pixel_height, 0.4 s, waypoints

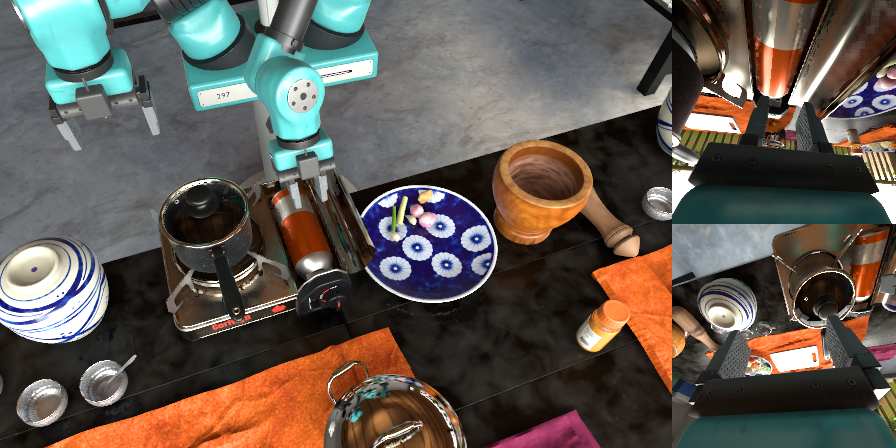R -309 500 533, 0 100 0, 96 0 28, 94. L -52 688 567, 10 95 -29, 94 0 34, 35. Camera 851, 0 81 59, 100 1 0

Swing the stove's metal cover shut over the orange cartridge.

R114126350 L354167183501500500465
